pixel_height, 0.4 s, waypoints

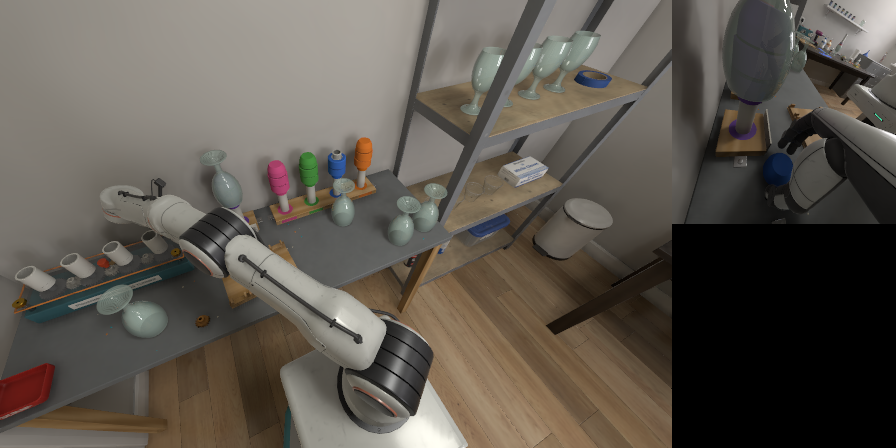R -408 725 531, 2 98 20, 100 0 -8, 70, tips 21 21 177, 34 112 178, 9 112 178, -14 57 94, -30 55 85. Base. Camera 763, 0 76 65, 100 0 0

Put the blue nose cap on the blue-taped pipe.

R218243027500500500486t500507500i500491500m500493500r500501499l500501499 B500500500
